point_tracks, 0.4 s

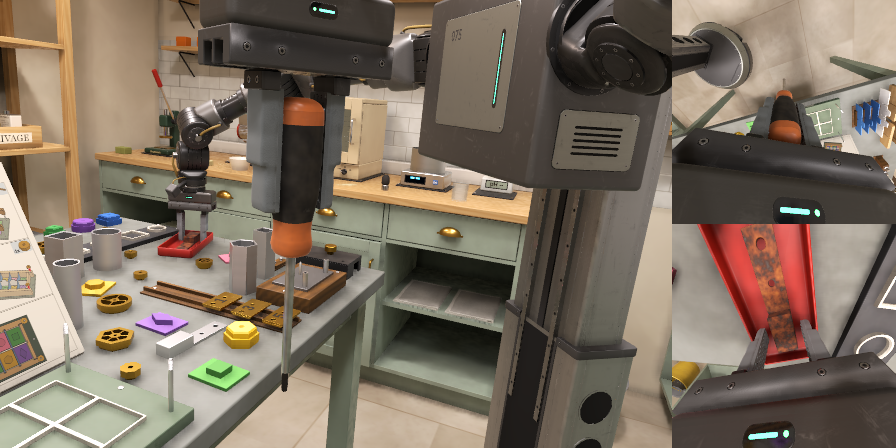R -371 31 1300, -7 97 24, -100 -8 5, 46. L -28 -22 326, -7 97 24, -82 8 -57, 29. Base. Camera 388, 7 -97 -24
0: (191.6, 189.5, 1.271)
1: (204.1, 236.2, 1.298)
2: (179.2, 234.1, 1.302)
10: (301.8, -10.4, 0.297)
11: (258.3, 191.1, 0.312)
12: (323.6, 187.7, 0.340)
base: (0.000, 0.000, 0.000)

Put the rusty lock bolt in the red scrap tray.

0: (191.8, 185.1, 1.269)
1: (204.3, 232.0, 1.296)
2: (179.4, 229.9, 1.300)
10: (301.9, -11.0, 0.297)
11: (278.7, 189.6, 0.320)
12: (305.7, 188.2, 0.331)
